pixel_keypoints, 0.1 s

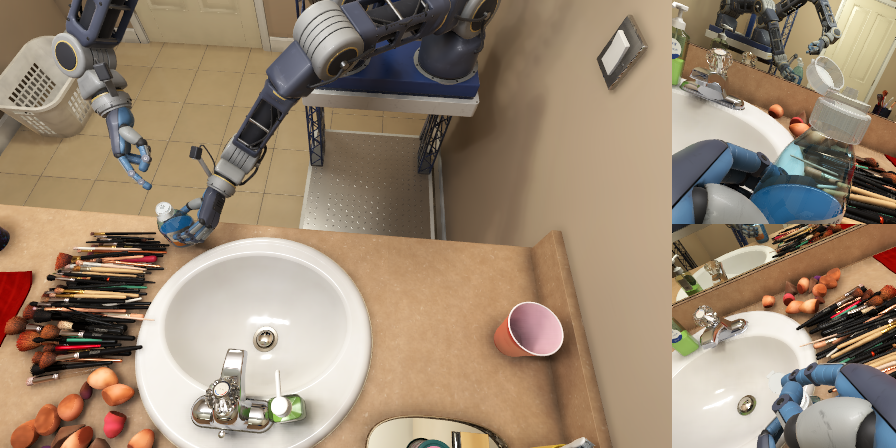R -331 -119 694, 85 44 28, -46 89 3, 0, tips 27 65 79, 25 92 102, 5 33 54, -9 32 49. L -346 8 803, -88 46 12, -37 -81 45, 33, tips 15 -16 104, 18 -62 105, 4 -62 105, -10 -61 102. Camera 778, 0 -48 -87

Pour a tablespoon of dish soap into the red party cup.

R252321502320364502316378502t500500500i500500500m500500500r500500500 L389468507344496504346517513t497458480i498526491m500514495r500506499
